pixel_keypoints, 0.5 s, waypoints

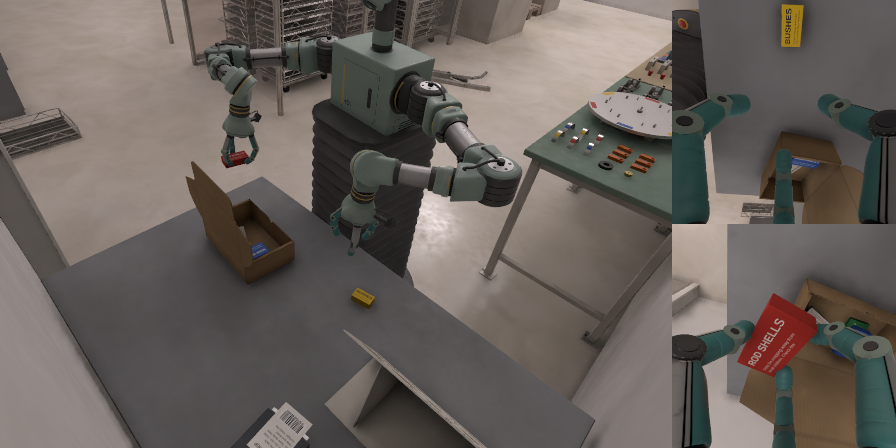R -314 -208 1329, -18 80 57, 50 58 -64, 52, tips 0 -39 147, 28 16 146, -27 16 146. L 41 42 1127, -15 72 67, -4 68 -74, 71, tips 0 44 146, 37 -22 146, -38 -22 146. Base. Camera 976, 5 -74 -67

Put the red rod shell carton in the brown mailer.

R403428475397472470406486479t500515496i498490498m502491498 L535528533521592533537558529t500500500i500500500m500500500
